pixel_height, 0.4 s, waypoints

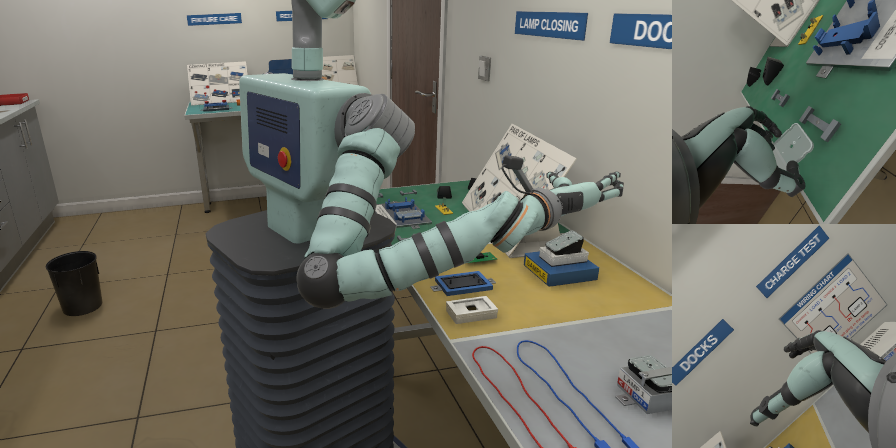R 401 289 863, 42 -5 91, 90 -5 -42, 81, tips 13 -10 103, 18 89 104, 3 90 105. L 96 624 1858, 0 100 7, -100 0 -1, 25, tips 13 -14 91, 13 -66 91, 5 -37 55. Base. Camera 652, -2 38 92, 100 4 0

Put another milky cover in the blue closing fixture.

R582176362 L369183035499496501485t500495499i501505499m500499498 B500500500
